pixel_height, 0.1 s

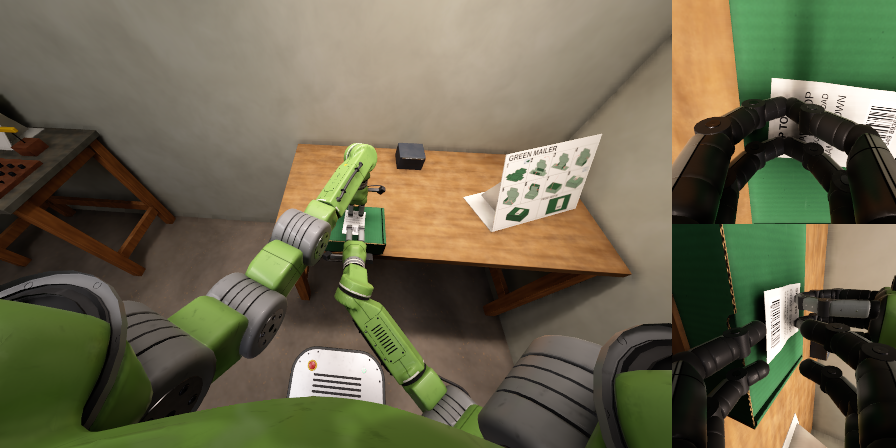R 62 647 397, 8 44 90, 3 -90 44, 25, tips 19 -21 146, 18 21 147, -18 21 147, -18 -21 146. L 74 674 518, 2 100 1, -9 2 -100, 0, tips 18 6 145, 18 -3 145, -18 -4 145, -18 5 145. Base. Camera 764, 0 82 57, 100 0 0

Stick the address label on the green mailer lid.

R354238121502500500506t500497500i500503500m500503500r500498500 L354214078498500500500t500474484i500536474m500536475r500464475 B500500500
